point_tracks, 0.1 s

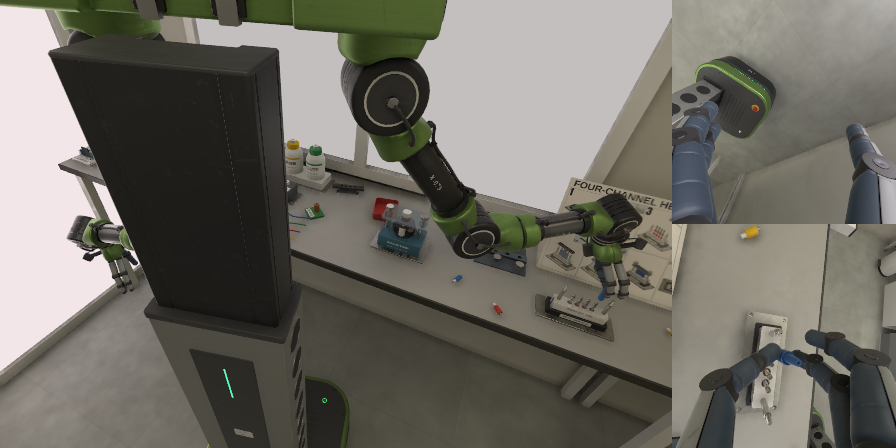R 706 167 915, 28 93 23, -21 29 -93, 16, tips 0 -12 145, 12 30 146, -12 13 148. L -688 169 1187, 19 81 55, -31 -48 82, 126, tips 0 75 145, 12 -74 147, -12 -74 147. Base. Camera 1663, 4 -78 -63
0: (603.4, 245.0, 0.888)
1: (605.0, 284.5, 0.932)
2: (612.1, 290.9, 0.898)
3: (0.000, -0.012, 0.145)
4: (0.012, 0.030, 0.146)
5: (-0.012, 0.013, 0.148)
10: (110.2, 245.5, 1.122)
11: (133.1, 261.1, 1.247)
12: (125.7, 287.1, 1.127)
13: (0.000, 0.075, 0.145)
14: (0.012, -0.074, 0.147)
15: (-0.012, -0.074, 0.147)
base: (0.000, 0.000, 0.000)

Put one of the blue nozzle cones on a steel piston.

0: (602.3, 246.8, 0.895)
1: (604.9, 287.7, 0.931)
2: (609.2, 291.3, 0.911)
3: (0.000, -0.009, 0.144)
5: (-0.012, 0.008, 0.147)
10: (110.2, 245.5, 1.122)
11: (133.1, 261.0, 1.248)
12: (125.8, 287.1, 1.127)
